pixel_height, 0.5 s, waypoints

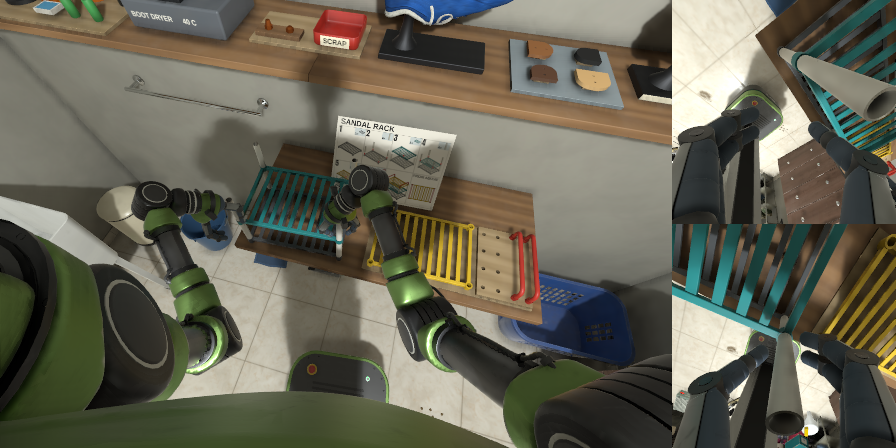R 10 776 411, -1 100 3, 95 0 30, 34, tips 0 -26 145, 12 25 146, -12 26 146. L -311 758 415, 27 96 0, 77 -22 59, 54, tips 0 36 146, 12 -35 147, -12 -35 147. Base. Camera 984, 0 87 49, 100 0 0

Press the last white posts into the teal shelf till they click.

R338230208500500500502t500498501i500501501m500501501 L235218221507525531490t500495500i500505500m500505500 B500500500
